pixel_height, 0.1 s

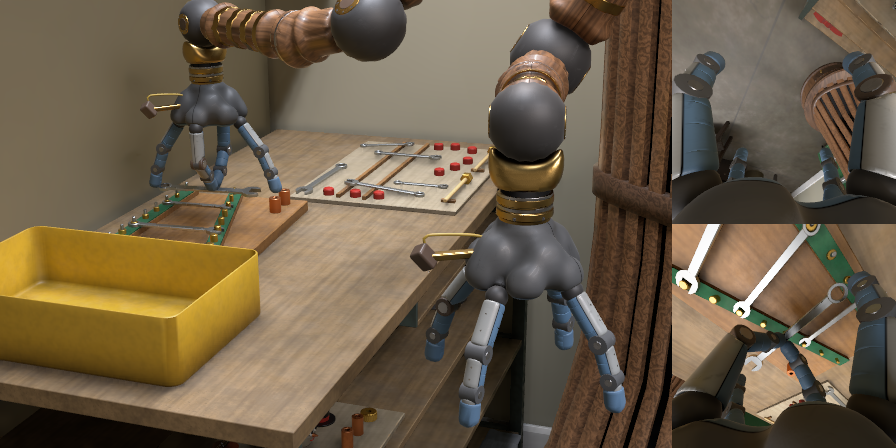R -229 551 1906, 2 100 -4, 31 3 95, 0, tips 0 -10 174, 115 0 177, 0 6 172, -116 0 177. L 190 548 1118, 0 100 0, -80 0 60, 195, tips 0 110 179, 110 0 179, 0 -110 179, -110 0 179. Base. Camera 653, -1 32 95, 100 2 0

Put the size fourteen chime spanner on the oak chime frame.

R194191099500500500500t500511493i500500500m500484488r500500500 L519371105 B500500500
